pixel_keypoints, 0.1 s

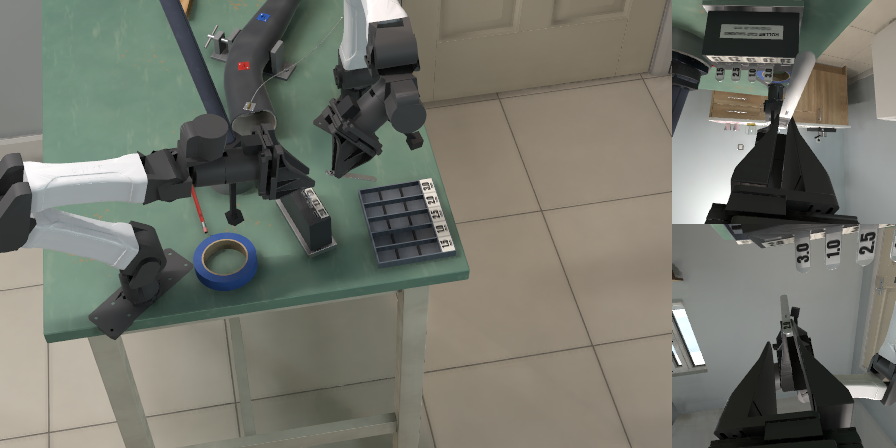R -51 -77 1882, 95 -12 29, -30 -66 69, 30. L 6 -92 1900, -69 65 31, 29 65 -70, 12. Camera 2385, -2 -64 -77

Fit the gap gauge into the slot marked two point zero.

R406440503479441503471413503 L553347500506426501500410499
